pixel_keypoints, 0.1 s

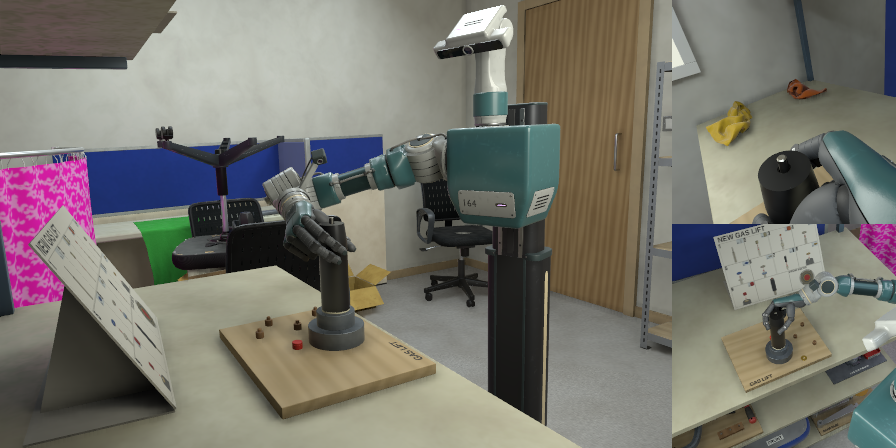R 9 49 894, 73 64 -26, -38 5 -92, 28, tips 26 23 121, 25 63 123, 8 69 126, -10 43 55, -22 42 50. Camera 384, -5 -98 -17

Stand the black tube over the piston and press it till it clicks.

R454477500511538516495545484t491483503i500522502m499518499r500498505l500498505
